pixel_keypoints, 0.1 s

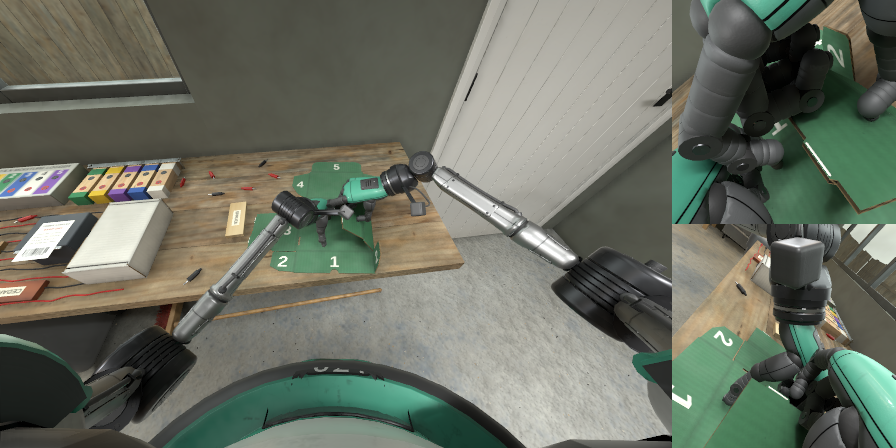R 26 -15 586, -30 58 76, -95 -20 -22, 32, tips 16 15 108, 16 79 109, 6 44 74, -10 40 66, -21 39 60. L -29 13 648, 14 62 77, -14 78 -61, 55, tips 17 2 124, 15 -92 125, 6 -44 74, -10 -40 66, -21 -39 60. Base. Head 1 50. Camera 534, 0 -62 -79

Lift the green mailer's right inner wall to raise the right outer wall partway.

R530435492522489494501482491t500499501i500499499m500500500r500500500l500500500 L481467527487524523490497516t499493501i501495500m500500500r500500500l500500500 B500500500 E500500
